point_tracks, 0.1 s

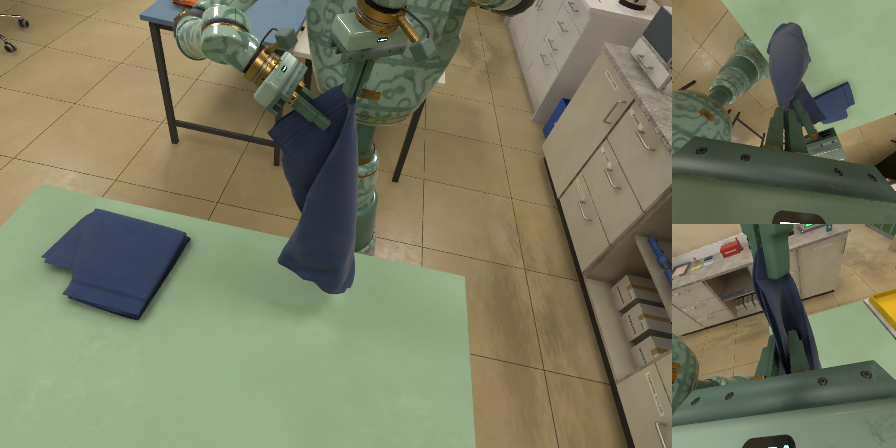R -20 -189 741, 76 56 34, -23 71 -67, 14. L 28 -223 674, -24 51 83, -84 32 -44, 4. Base. Camera 1756, 14 -66 -74
0: (269.3, 72.3, 0.701)
1: (325.9, 112.6, 0.753)
2: (321.2, 122.9, 0.730)
10: (375.5, 19.1, 0.575)
11: (345.7, 87.7, 0.669)
12: (357.9, 85.2, 0.680)
base: (0.000, 0.000, 0.000)

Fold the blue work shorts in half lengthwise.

0: (267.2, 73.7, 0.704)
1: (323.6, 113.8, 0.756)
2: (318.9, 124.1, 0.733)
10: (375.6, 18.3, 0.575)
11: (347.0, 86.9, 0.670)
12: (357.0, 84.8, 0.678)
